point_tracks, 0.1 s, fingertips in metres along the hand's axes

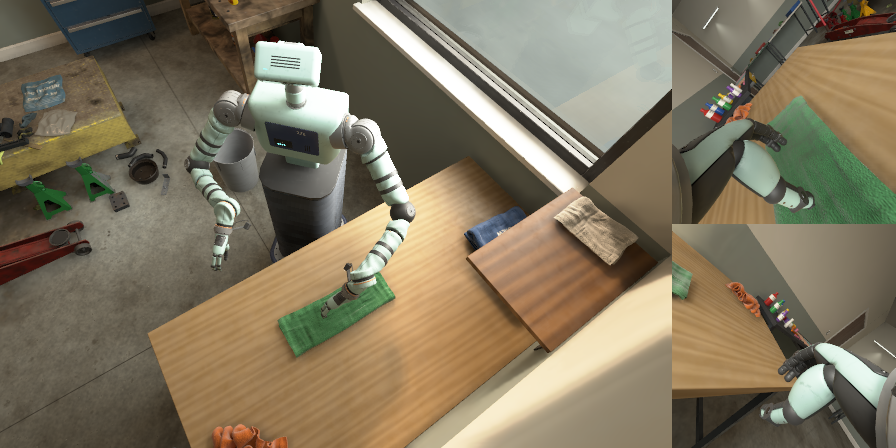R -422 146 1325, -11 77 63, -22 60 -77, 43, tips 13 12 105, 18 67 105, 3 67 105. L -11 303 1293, -8 51 86, 81 -46 35, 66, tips 12 0 104, 18 -79 105, 3 -79 105. Base. Camera 1342, 3 -48 -88
0: (218.3, 238.4, 1.249)
1: (225.1, 256.6, 1.349)
2: (217.3, 268.2, 1.301)
3 thumb: (0.013, 0.012, 0.105)
4 index: (0.018, 0.067, 0.105)
5 middle: (0.003, 0.067, 0.105)
10: (334.6, 295.4, 1.190)
11: (341.6, 300.2, 1.308)
12: (322.1, 313.2, 1.278)
13 thumb: (0.012, 0.000, 0.104)
14 index: (0.018, -0.079, 0.105)
15 middle: (0.003, -0.079, 0.105)
base: (0.000, 0.000, 0.000)

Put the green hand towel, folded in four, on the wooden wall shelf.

0: (218.2, 238.4, 1.249)
1: (225.1, 256.6, 1.349)
2: (217.3, 268.2, 1.301)
3 thumb: (0.013, 0.011, 0.105)
5 middle: (0.004, 0.067, 0.105)
10: (334.2, 298.8, 1.199)
11: (342.5, 303.1, 1.316)
12: (322.3, 314.8, 1.291)
13 thumb: (0.013, 0.000, 0.104)
